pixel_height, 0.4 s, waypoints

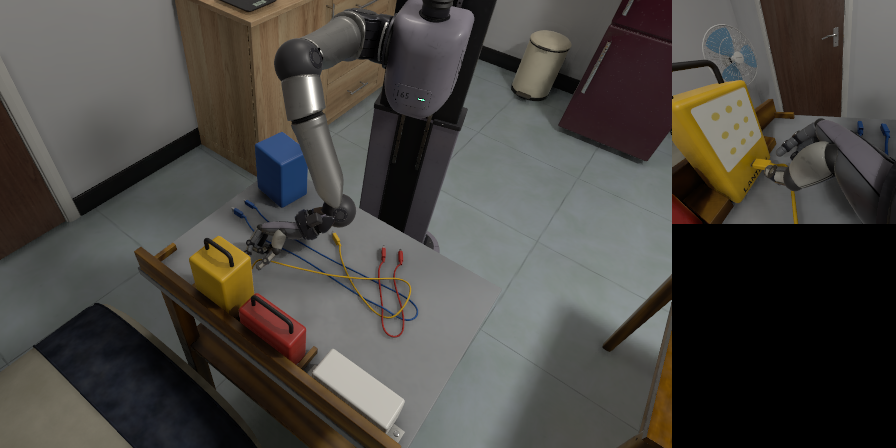R -114 735 567, -47 50 -73, -84 0 55, 8, tips 13 24 105, 13 54 105, 5 37 62, -9 34 56. Base. Camera 788, 5 73 68, 100 -7 0

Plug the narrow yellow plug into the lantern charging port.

R252265040500500500501t500500500i500501500m500500501r500500500 B500500500
